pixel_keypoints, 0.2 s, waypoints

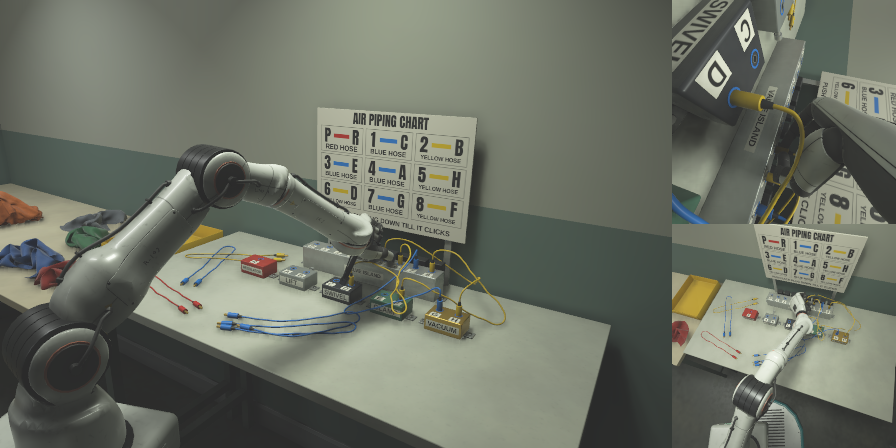R 146 89 1426, 74 32 60, -52 -28 80, 1, tips 23 50 155, 26 80 157, 9 64 89, -14 61 79, -31 59 72. Base. Camera 596, 1 -95 -30

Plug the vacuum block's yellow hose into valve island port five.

R520526500552547497546542502t500497500i500501500m500500500r500500500l501500501 B500500500
